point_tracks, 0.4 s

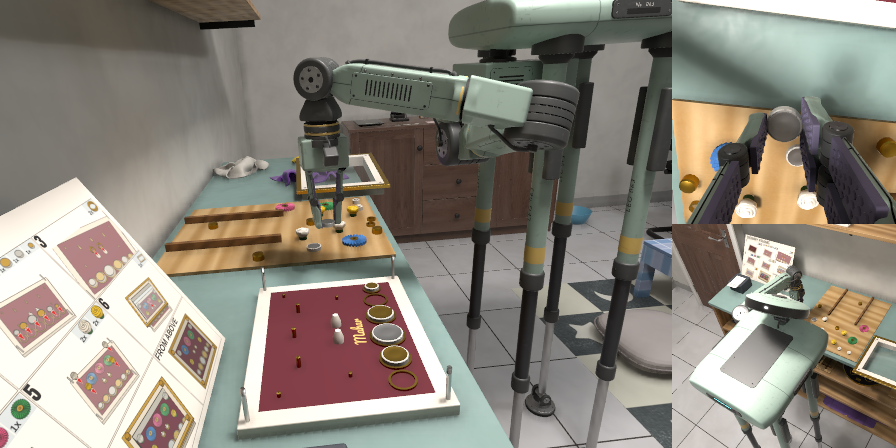R -17 -18 821, 5 93 35, -98 12 -17, 25. Base. Camera 383, -5 -94 -35
0: (322.2, 151.0, 0.779)
1: (337.7, 212.4, 0.824)
2: (314.3, 215.1, 0.817)
base: (0.000, 0.000, 0.000)

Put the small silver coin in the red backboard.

0: (336.7, 162.0, 0.686)
1: (351.8, 231.0, 0.730)
2: (328.7, 233.5, 0.725)
